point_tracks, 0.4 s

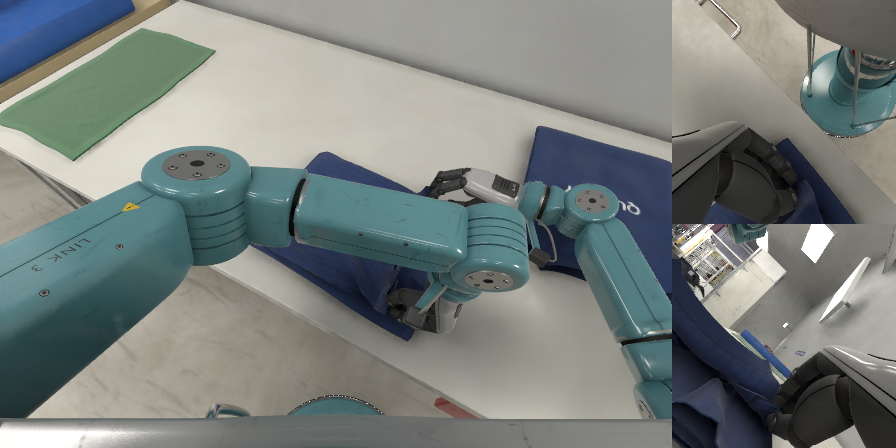R 194 -46 608, -56 15 81, -67 -66 -34, 4, tips 15 38 123, 21 57 125, 4 58 125. L 88 125 498, -61 11 79, -63 -66 -40, 4, tips 15 -39 123, 21 -57 124, 4 -57 125. Base. Head 0 57. Camera 1330, 0 -54 -84
0: (499.3, 182.8, 0.510)
1: (440.8, 203.3, 0.612)
2: (433.7, 194.6, 0.604)
3: (0.015, 0.038, 0.123)
4: (0.021, 0.057, 0.125)
5: (0.004, 0.058, 0.125)
10: (462.8, 312.2, 0.404)
11: (387.3, 299.4, 0.493)
12: (395.9, 308.0, 0.503)
13: (0.015, -0.039, 0.123)
14: (0.021, -0.057, 0.124)
15: (0.004, -0.057, 0.125)
base: (0.000, 0.000, 0.000)
head: (0.001, 1.000)

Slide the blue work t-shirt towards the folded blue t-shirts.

0: (500.4, 181.7, 0.506)
1: (447.5, 208.5, 0.612)
2: (434.8, 195.3, 0.602)
3: (0.015, 0.030, 0.125)
4: (0.021, 0.063, 0.126)
5: (0.004, 0.063, 0.126)
10: (463.9, 309.8, 0.400)
11: (389.0, 298.8, 0.493)
12: (404.0, 312.4, 0.505)
13: (0.015, -0.031, 0.125)
14: (0.021, -0.063, 0.126)
15: (0.004, -0.063, 0.125)
